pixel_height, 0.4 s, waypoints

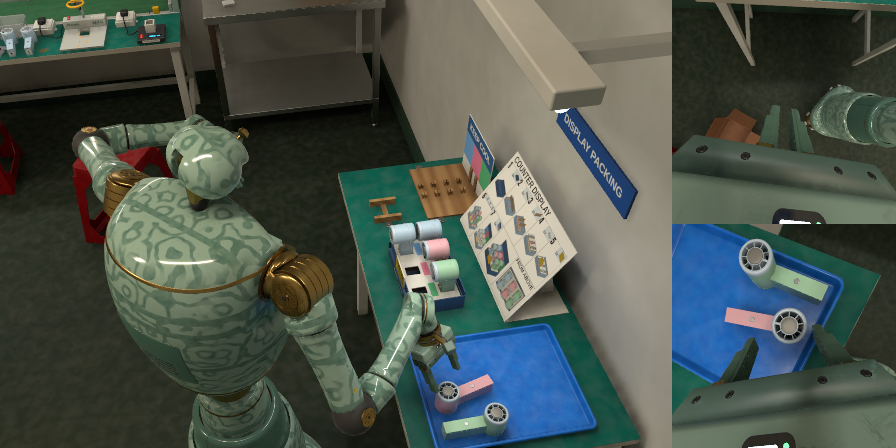R 236 1392 847, 35 88 -32, -69 1 -73, 76. L -323 1276 1451, 43 90 -3, -7 1 -100, 14. Base. Camera 1489, -2 71 70, 100 2 0

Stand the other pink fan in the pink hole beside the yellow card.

R444378089499501500500 L238181213 B500500500
